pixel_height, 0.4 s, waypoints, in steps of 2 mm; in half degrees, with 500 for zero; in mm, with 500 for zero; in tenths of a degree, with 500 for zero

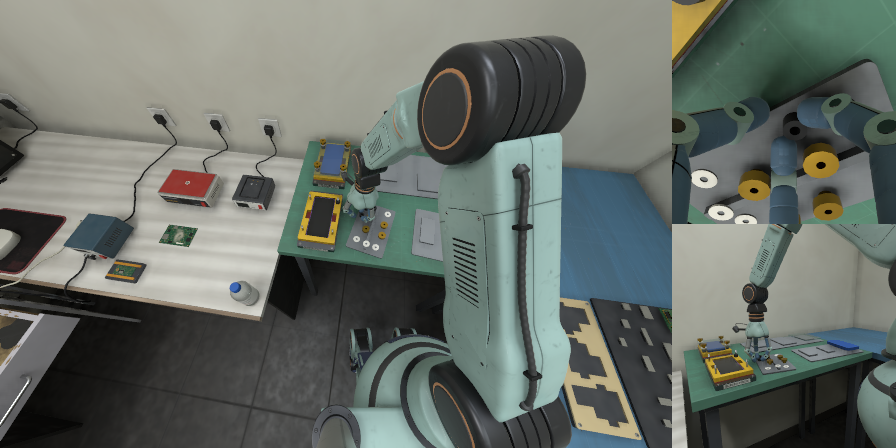R 82 661 409, 0 100 0, 99 0 15, 21, tips 0 -19 146, 16 9 146, -16 9 146. Base. Camera 1503, 0 87 49, 100 0 0

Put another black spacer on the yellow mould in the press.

R359213420500500500489t500508501i495497501m505497501
